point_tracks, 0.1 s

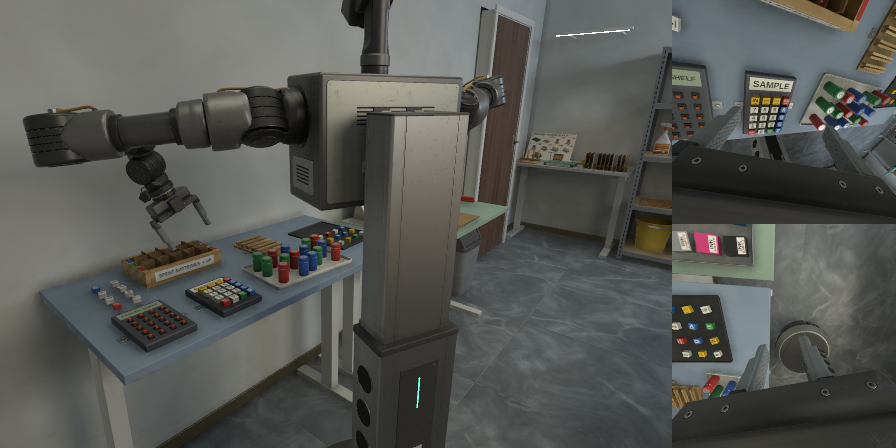R 280 -117 1487, -1 96 29, 91 13 -38, 42. L -407 26 1130, 38 82 43, 60 -57 56, 110. Base. Camera 545, 1 -96 -30
0: (413.7, 158.2, 1.452)
1: (403.2, 190.2, 1.499)
2: (419.9, 191.9, 1.475)
10: (164.5, 195.5, 1.078)
11: (206.8, 219.1, 1.166)
12: (169.1, 246.3, 1.093)
base: (0.000, 0.000, 0.000)

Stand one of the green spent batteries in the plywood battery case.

0: (413.8, 158.2, 1.452)
1: (403.3, 190.3, 1.499)
2: (420.0, 191.9, 1.475)
10: (181.0, 193.9, 1.113)
11: (220.7, 219.6, 1.192)
12: (181.5, 243.3, 1.125)
base: (0.000, 0.000, -0.001)
